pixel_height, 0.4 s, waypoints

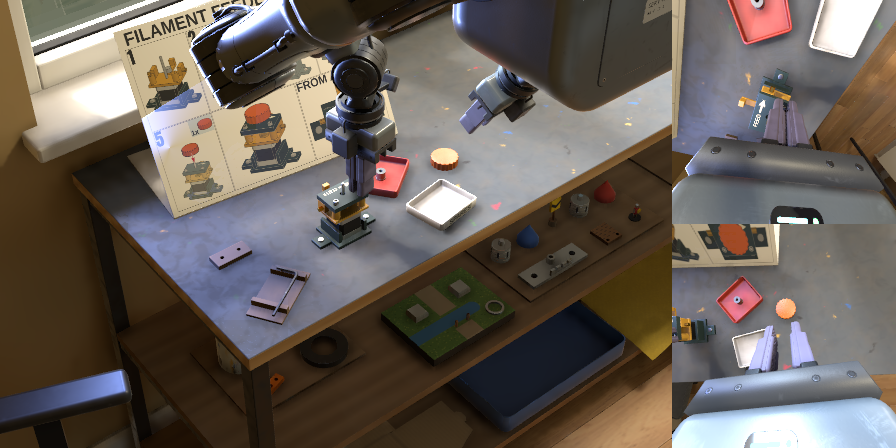R 198 1024 1423, -36 84 40, 74 0 67, 22. L 17 1056 1308, 0 100 0, 75 0 -66, 6. Base. Camera 1148, -1 66 76, 100 2 0

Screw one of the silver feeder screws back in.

R476118125 L360183091501596500510 B500500500
